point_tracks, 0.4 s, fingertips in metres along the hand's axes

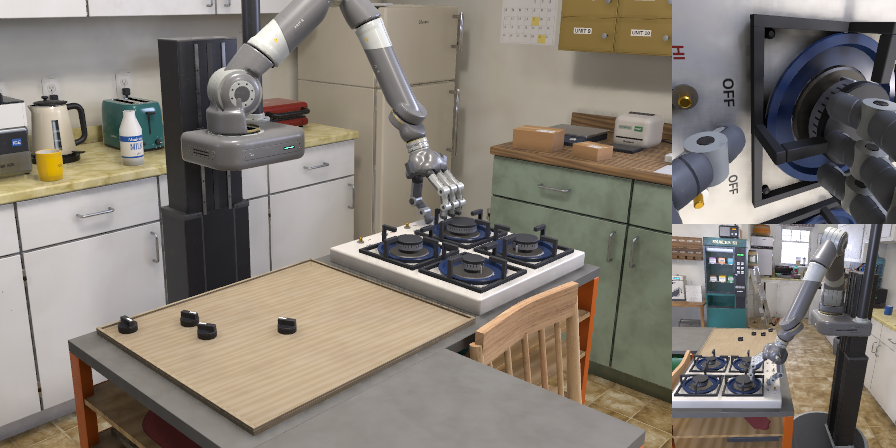R 278 -31 1990, 30 95 -3, 62 -22 -75, 59, tips 0 -41 176, 30 39 178, 0 41 178, -30 39 178. Base. Camera 645, 0 -96 -30
0: (424.3, 169.2, 1.994)
1: (427.3, 214.8, 2.020)
2: (448.5, 208.1, 1.961)
3 thumb: (0.000, -0.041, 0.176)
4 index: (0.030, 0.039, 0.178)
5 middle: (0.000, 0.041, 0.178)
6 ring: (-0.030, 0.039, 0.178)
base: (0.000, 0.000, 0.000)

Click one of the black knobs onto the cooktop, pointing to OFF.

0: (422.9, 153.4, 1.962)
1: (426.6, 199.4, 1.982)
2: (441.8, 194.5, 1.929)
3 thumb: (0.000, -0.030, 0.174)
4 index: (0.030, 0.031, 0.178)
5 middle: (0.000, 0.033, 0.177)
6 ring: (-0.030, 0.032, 0.178)
